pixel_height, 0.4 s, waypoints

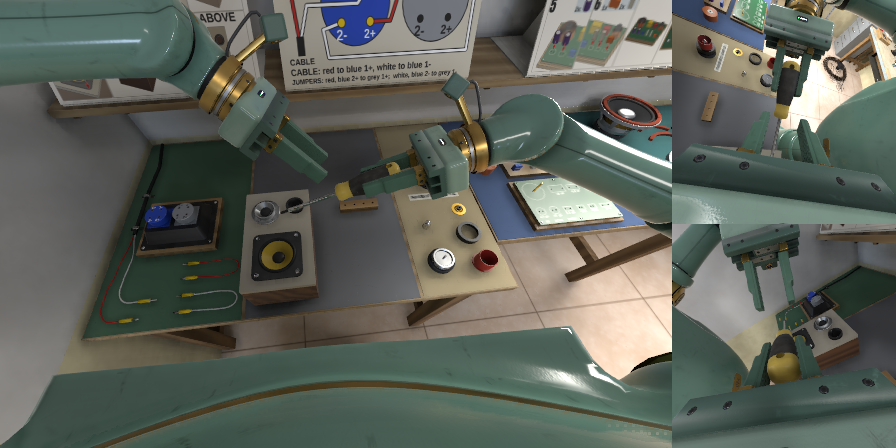R 52 291 248, -93 34 -11, -1 28 96, 31. L -27 261 254, 72 66 -19, 1 -29 -96, 40. Base. Head -5 59. Camera 597, 0 86 51, 100 0 0

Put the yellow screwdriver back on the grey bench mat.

R370179306500500500469 L342184299500500500500 B500500500
